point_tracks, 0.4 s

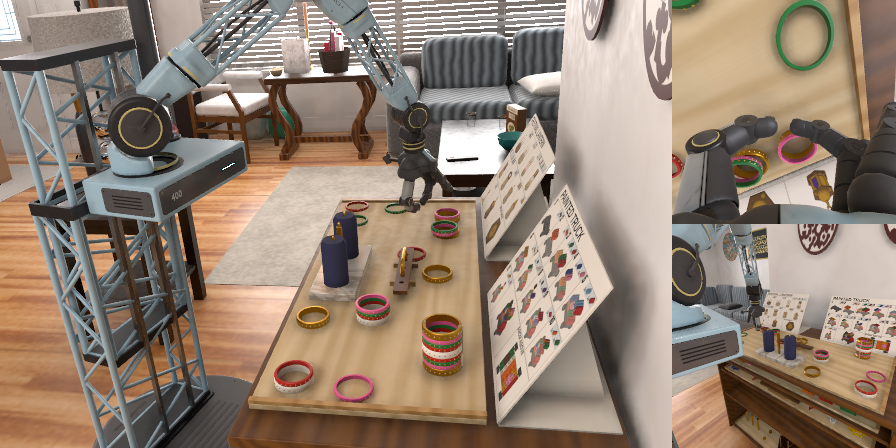R 240 -52 1761, 15 86 48, 60 -47 64, 14, tips 0 -20 158, 30 124 157, 0 17 160, -30 118 163. Base. Camera 723, -7 -91 -40
0: (415.2, 167.0, 1.703)
1: (415.9, 207.7, 1.750)
2: (422.1, 202.3, 1.772)
3: (0.000, -0.020, 0.158)
4: (0.030, 0.124, 0.157)
5: (0.000, 0.017, 0.160)
6: (-0.030, 0.118, 0.163)
base: (0.000, 0.000, 0.000)

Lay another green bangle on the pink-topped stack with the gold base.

0: (394.4, 165.3, 1.744)
1: (396.0, 205.2, 1.790)
2: (398.5, 199.4, 1.818)
4: (0.030, 0.124, 0.158)
5: (0.000, 0.018, 0.160)
6: (-0.030, 0.121, 0.160)
